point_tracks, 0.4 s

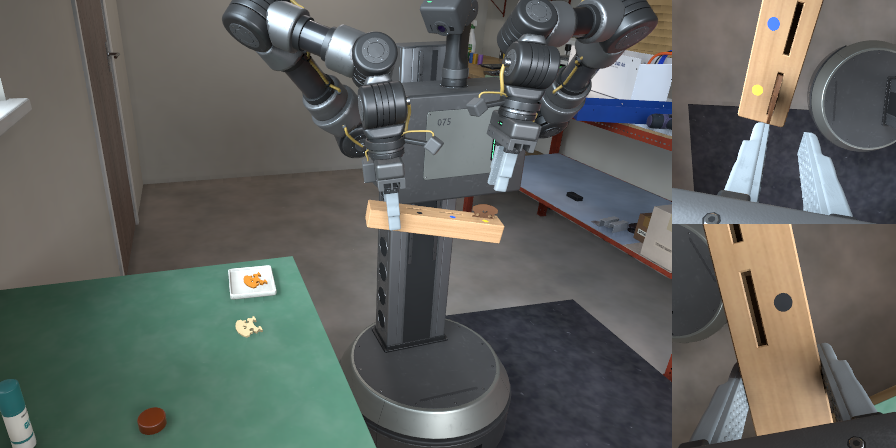R 105 -14 949, 13 90 41, 1 41 -91, 50. L 300 -79 944, -14 91 40, -6 -41 91, 25. Camera 518, 2 -91 -41
0: (385.7, 153.7, 0.900)
1: (389.7, 208.3, 0.980)
2: (393.8, 223.3, 0.917)
10: (514.8, 116.3, 0.897)
11: (492.8, 176.5, 0.965)
12: (501.2, 184.6, 0.924)

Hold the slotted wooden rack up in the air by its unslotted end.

0: (335.1, 164.1, 0.885)
1: (347.7, 220.9, 0.956)
2: (341.8, 234.1, 0.902)
10: (513.8, 116.4, 0.897)
11: (492.0, 176.6, 0.965)
12: (500.4, 184.7, 0.924)
